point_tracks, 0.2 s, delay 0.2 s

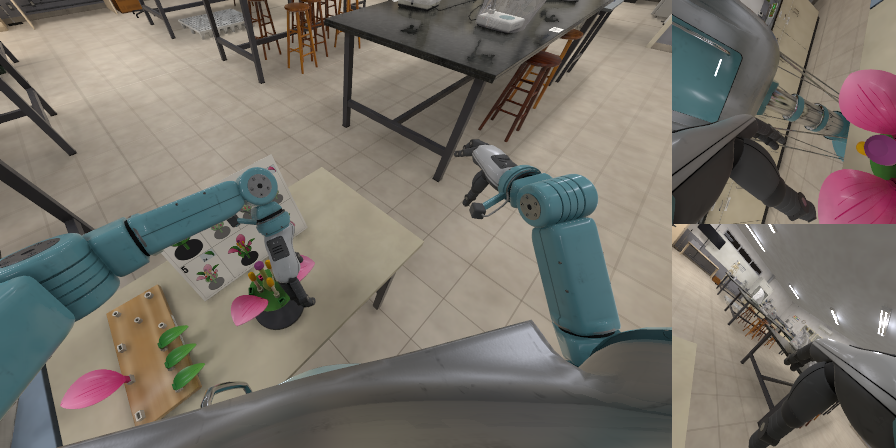R 295 -108 567, -2 14 99, -5 -99 14, 96, tips 15 -12 123, 21 106 124, 4 106 125. L -74 122 543, 32 52 79, -24 -76 60, 90, tips 15 6 124, 21 -100 125, 4 -99 125. Base. Head -13 53. Camera 1537, 0 -60 -80
0: (498.0, 154.2, 0.449)
1: (466.1, 200.6, 0.559)
2: (459.9, 152.2, 0.576)
3: (0.015, -0.012, 0.123)
4: (0.021, 0.106, 0.124)
5: (0.004, 0.106, 0.125)
10: (273.1, 255.2, 0.448)
11: (297.7, 257.1, 0.576)
12: (305.5, 302.0, 0.510)
13: (0.015, 0.006, 0.124)
14: (0.021, -0.100, 0.125)
15: (0.004, -0.099, 0.125)
base: (0.000, 0.000, 0.000)
head: (-0.228, 0.932)

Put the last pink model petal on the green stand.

0: (497.9, 154.2, 0.449)
1: (466.0, 200.6, 0.559)
2: (459.8, 152.2, 0.576)
10: (273.1, 255.2, 0.448)
11: (297.8, 257.0, 0.576)
12: (305.5, 302.2, 0.510)
14: (0.021, -0.099, 0.125)
base: (-0.013, -0.005, 0.054)
